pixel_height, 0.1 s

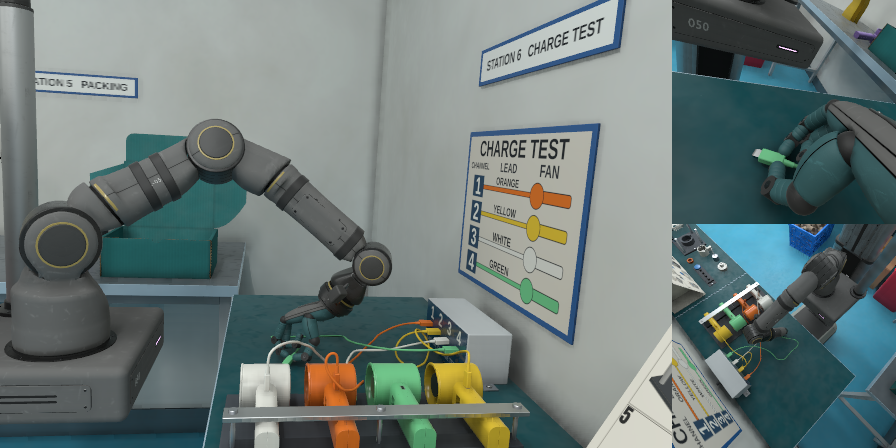R -59 352 828, -17 94 -29, -85 0 52, 2, tips 15 27 90, 15 47 92, 5 36 57. Base. Camera 356, 1 14 99, 100 -5 0

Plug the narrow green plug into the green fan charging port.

R288359006500500500498t500506498i501494497m500500498 B500500500
